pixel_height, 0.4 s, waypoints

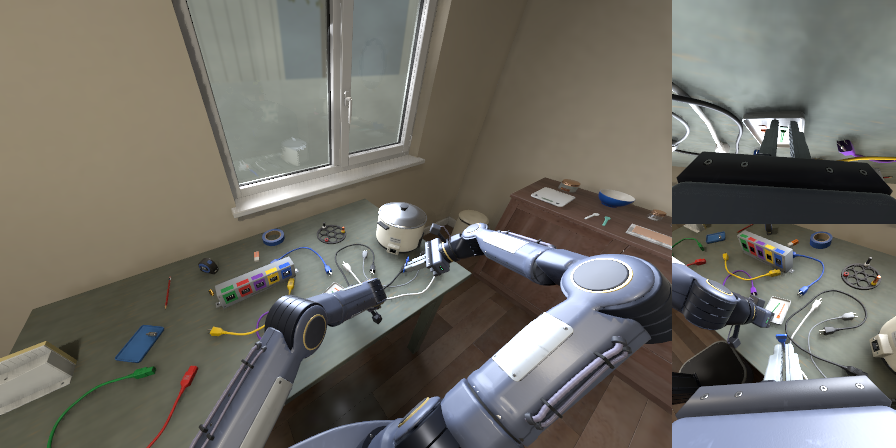R 243 558 511, -68 71 19, 27 0 96, 4. L 31 752 510, -35 84 42, -77 0 -64, 15. Base. Camera 772, 0 60 80, 100 0 0

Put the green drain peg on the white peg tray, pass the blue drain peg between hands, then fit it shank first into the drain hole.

R404268212500497500497 L343298037500500500511 B500500500
